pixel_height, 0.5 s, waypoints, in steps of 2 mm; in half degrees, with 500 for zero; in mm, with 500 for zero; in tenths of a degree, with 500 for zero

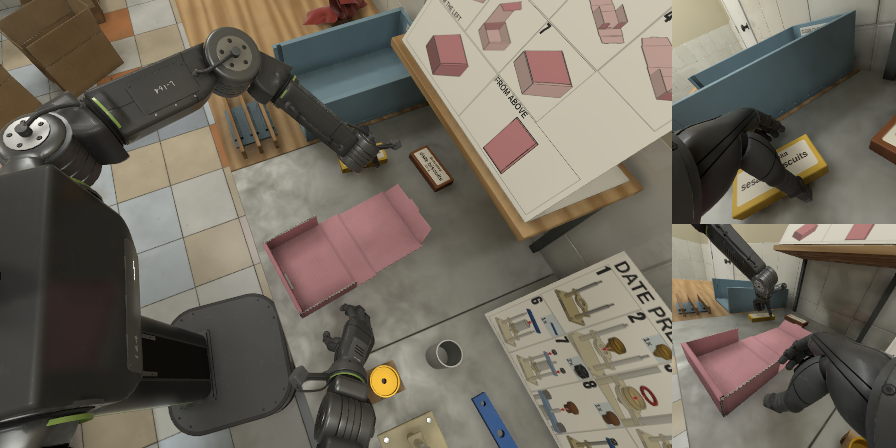R -14 702 102, -35 83 43, 61 -14 78, 44, tips 13 11 105, 18 68 106, 4 67 105, -10 68 102, -23 70 92. L 76 785 557, 32 94 12, 25 4 -97, 78, tips 13 6 105, 18 -85 105, 3 -84 105, -11 -84 102, -23 -85 87. Base. Camera 1641, -2 92 40, 100 2 0

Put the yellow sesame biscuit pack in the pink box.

R336322469500500500499t500500500i500500500r500500500l500500500 L370153418500500500499t500497500i500503500m500503500r500502500l500500500 B500500500
